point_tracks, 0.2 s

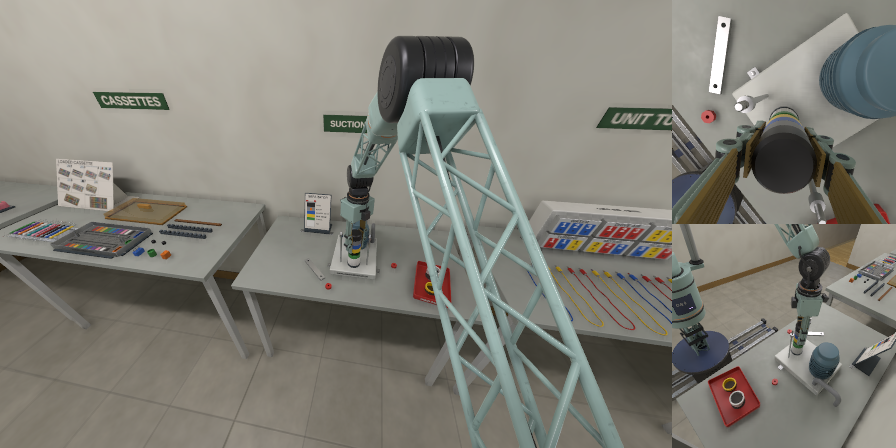R 87 95 1036, 0 82 58, 78 -36 51, 56. Camera 834, 0 -81 -58
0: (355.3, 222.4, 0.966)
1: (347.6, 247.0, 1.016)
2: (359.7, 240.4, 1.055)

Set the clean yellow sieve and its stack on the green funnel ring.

0: (355.4, 222.5, 0.965)
1: (348.6, 246.7, 1.018)
2: (359.2, 240.7, 1.052)
